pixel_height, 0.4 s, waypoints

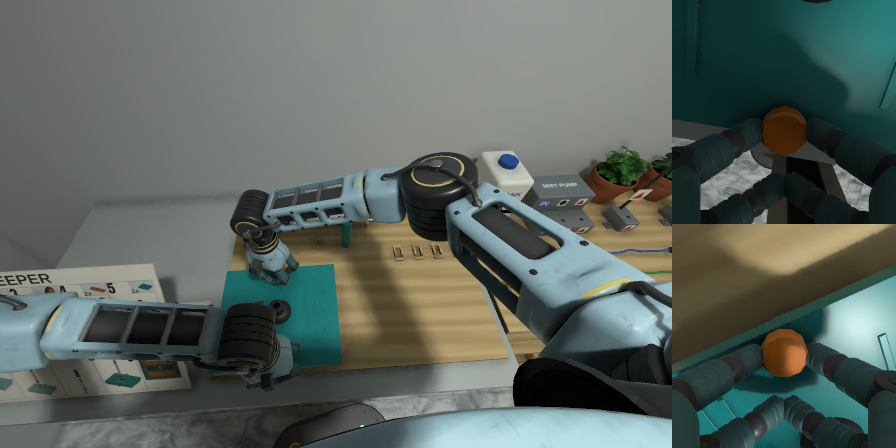R -142 599 312, 0 100 -1, 94 0 -34, 21, tips 18 -18 130, 19 19 131, -19 5 127, -19 -5 127. L -115 600 110, 0 100 0, 97 0 25, 21, tips 19 19 130, 19 -18 131, -19 -5 126, -19 5 126. Base. Camera 685, 0 79 61, 100 0 0

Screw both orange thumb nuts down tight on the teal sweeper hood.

R270268086500621500486t500523490i500466483m500480488r500520488 L266365087500620501485t500477490i500534481m500518489r500482488 B500500500
